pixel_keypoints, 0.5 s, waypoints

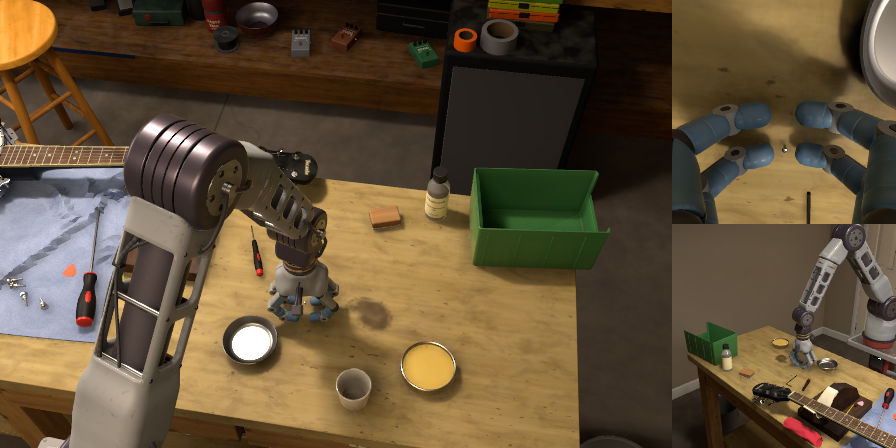R -58 164 1379, 2 65 76, -100 -1 3, 16, tips 18 -16 130, 18 16 130, -18 16 131, -18 -16 131. Base. Camera 1194, -2 -61 -79

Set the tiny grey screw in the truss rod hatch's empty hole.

R465571501474629500462629500t500507500i500492500m500491499r500509499 B500500500
